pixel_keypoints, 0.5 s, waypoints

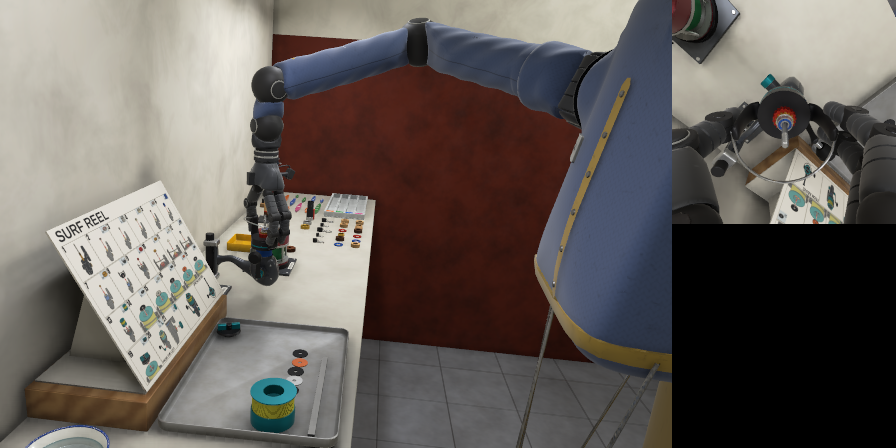R -182 17 1340, -6 96 27, 62 25 -75, 91, tips 0 -59 176, 15 55 178, -15 53 178. Base. Camera 578, 7 -96 -27

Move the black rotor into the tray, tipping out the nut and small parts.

R429430497418493493437507501t500520499i500480498m500482498 B500500500
